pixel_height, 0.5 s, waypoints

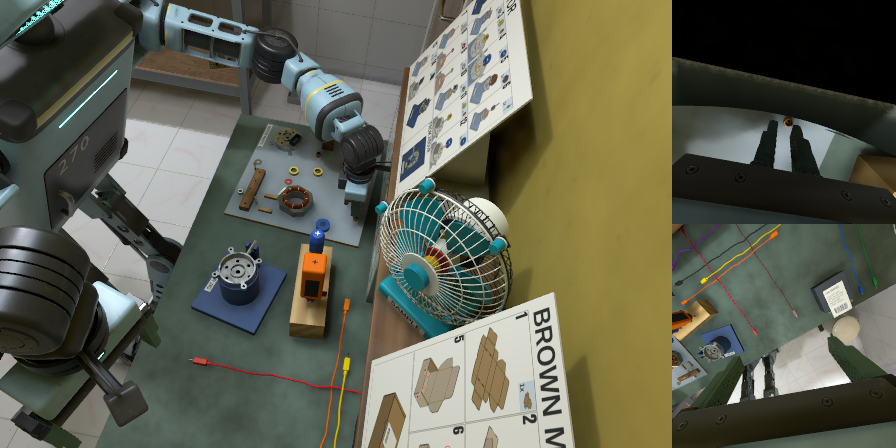R -191 519 154, 0 100 -1, -45 -1 -89, 110. L 131 894 704, 7 100 -1, -19 0 -98, 18. Base. Camera 943, 7 81 59, 100 -9 0

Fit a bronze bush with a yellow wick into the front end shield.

R110383424 L357211042500499500506 B500500500
